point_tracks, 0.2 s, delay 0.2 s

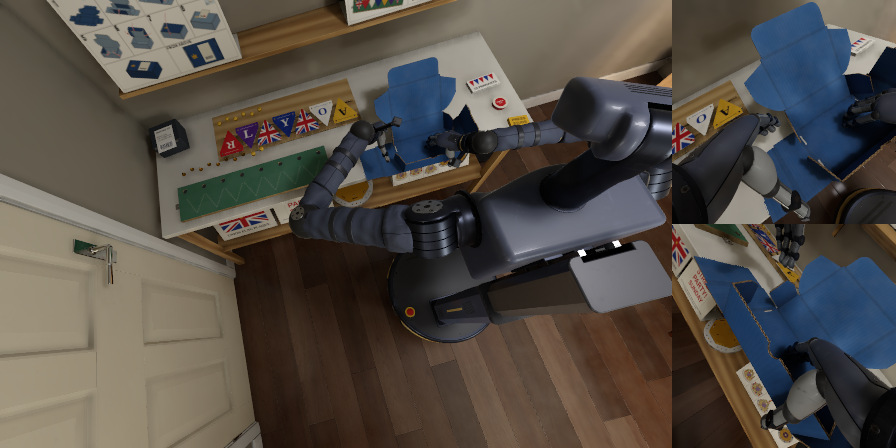R 394 -264 1150, 7 27 96, -69 -68 24, 96, tips 16 -8 123, 22 106 124, 4 105 126, -12 107 122, -28 104 102. L 179 -283 1078, 47 41 78, 1 88 -47, 96, tips 15 21 118, 21 -115 119, 4 -113 121, -13 -114 118, -28 -110 99. Base. Camera 1806, -10 -31 -94
0: (447.2, 136.8, 1.035)
1: (449.9, 163.7, 1.136)
2: (426.5, 144.6, 1.164)
3: (0.016, -0.008, 0.123)
4: (0.022, 0.106, 0.124)
5: (0.004, 0.105, 0.126)
6: (-0.012, 0.107, 0.122)
7: (-0.028, 0.104, 0.102)
10: (372.6, 121.6, 0.984)
11: (386.5, 156.8, 1.051)
12: (383.5, 132.3, 1.105)
13: (0.015, 0.021, 0.118)
14: (0.021, -0.115, 0.119)
15: (0.004, -0.113, 0.121)
16: (-0.013, -0.114, 0.118)
17: (-0.028, -0.110, 0.099)
base: (0.000, 0.000, 0.000)

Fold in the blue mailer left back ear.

0: (446.8, 138.6, 1.047)
1: (449.7, 164.9, 1.145)
2: (428.7, 148.7, 1.176)
3: (0.015, -0.008, 0.123)
4: (0.021, 0.106, 0.124)
5: (0.004, 0.082, 0.127)
6: (-0.013, 0.107, 0.122)
7: (-0.028, 0.105, 0.102)
10: (359.8, 117.5, 1.025)
11: (382.4, 147.7, 1.073)
12: (376.9, 126.1, 1.136)
13: (0.015, 0.017, 0.120)
14: (0.021, -0.107, 0.123)
15: (0.004, -0.108, 0.125)
16: (-0.013, -0.110, 0.120)
17: (-0.028, -0.107, 0.101)
